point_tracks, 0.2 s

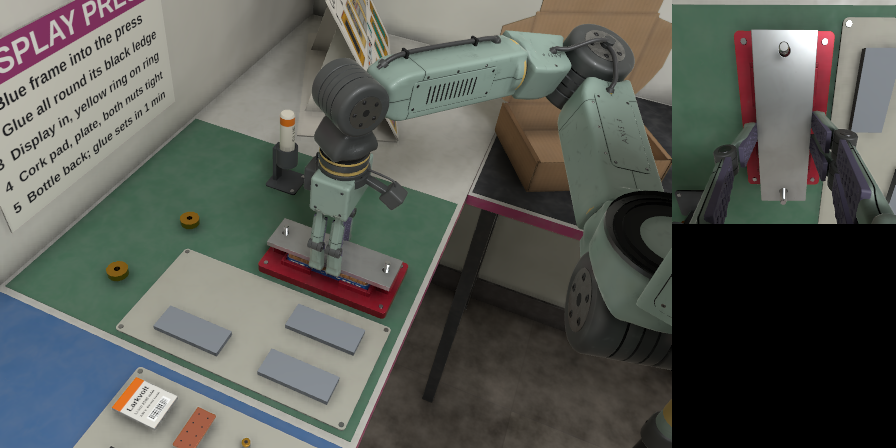R -1 31 853, -7 71 70, -40 62 -67, 56. Base. Camera 661, 6 -72 -69
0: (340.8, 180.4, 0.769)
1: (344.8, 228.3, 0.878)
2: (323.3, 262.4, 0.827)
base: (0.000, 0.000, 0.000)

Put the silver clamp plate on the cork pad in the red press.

0: (340.8, 180.5, 0.769)
1: (346.8, 225.1, 0.883)
2: (321.0, 266.0, 0.822)
